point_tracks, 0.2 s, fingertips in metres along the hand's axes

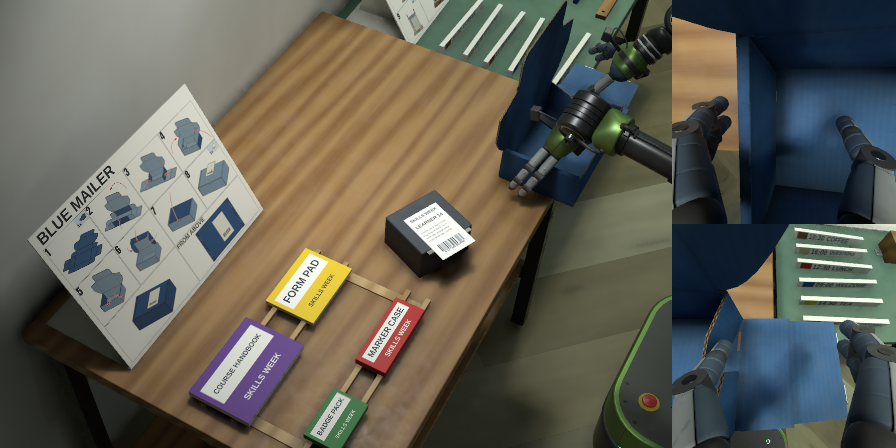R 531 -313 2065, -52 14 84, 46 -78 42, 118, tips 0 -68 146, 12 68 147, -12 68 146. L 395 -105 1939, -38 54 75, 56 -51 65, 119, tips 0 69 145, 12 -67 146, -12 -67 147. Base. Camera 1444, 0 -65 -76
0: (629.9, 59.3, 1.964)
1: (574.0, 98.9, 2.035)
2: (597.3, 52.2, 2.094)
3 thumb: (0.000, -0.068, 0.146)
4 index: (0.012, 0.068, 0.147)
5 middle: (-0.012, 0.068, 0.146)
10: (567.1, 133.6, 1.849)
11: (548.0, 154.0, 1.984)
12: (517.9, 187.2, 1.894)
13 thumb: (0.000, 0.069, 0.145)
14 index: (0.012, -0.067, 0.146)
15 middle: (-0.012, -0.067, 0.147)
base: (0.000, 0.000, 0.000)

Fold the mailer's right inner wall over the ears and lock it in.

0: (617.0, 66.4, 1.951)
1: (561.2, 106.4, 2.022)
2: (585.0, 59.0, 2.082)
3 thumb: (0.000, -0.068, 0.145)
5 middle: (-0.012, 0.067, 0.146)
10: (567.4, 136.2, 1.860)
11: (547.6, 158.8, 1.995)
12: (517.9, 190.2, 1.898)
13 thumb: (0.000, 0.072, 0.145)
14 index: (0.012, -0.068, 0.146)
15 middle: (-0.012, -0.067, 0.146)
base: (0.000, 0.000, 0.001)
